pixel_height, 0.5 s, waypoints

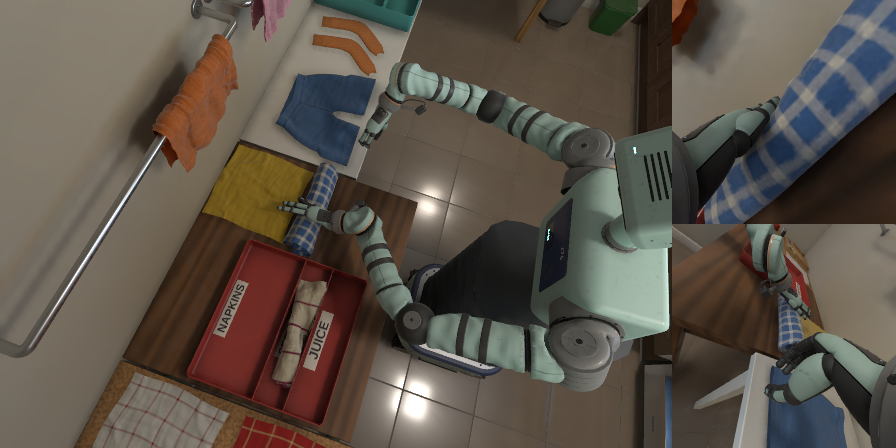R 183 926 642, 0 100 0, -72 0 -69, 25, tips 13 20 104, 18 58 105, 3 58 105. L -7 1017 421, -44 89 12, 86 46 -22, 25, tips 46 -87 63, 22 -120 82, 3 -129 85. Base. Camera 1024, 8 92 37, 100 -8 0

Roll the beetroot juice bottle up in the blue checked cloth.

R371140098500500500501t500500500i500501500m500500500 L297216004500498500501t501500500i500501500 B499500500
